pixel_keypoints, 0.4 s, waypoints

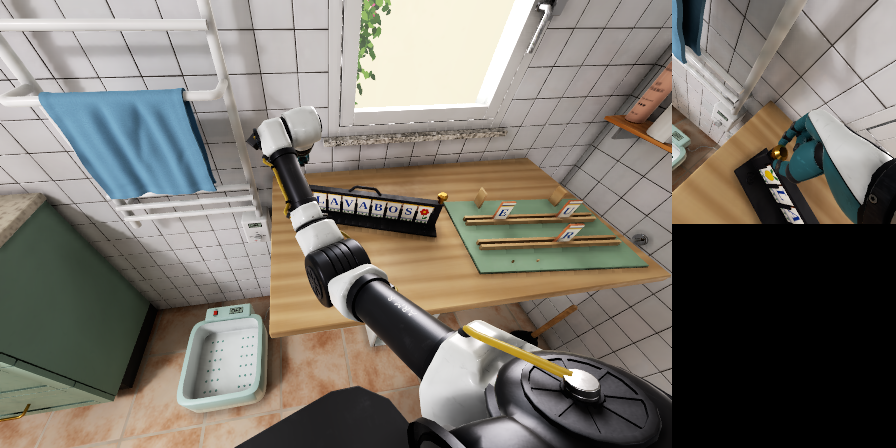R -122 -135 750, -2 70 72, -33 -68 65, 10, tips 13 29 125, 18 64 125, 7 45 69, -10 42 61, -22 41 56. Base. Camera 570, 2 -70 -72

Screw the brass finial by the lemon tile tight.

R452371499458434496456423503t503496500i497505500m500500499l501500499 B500500500
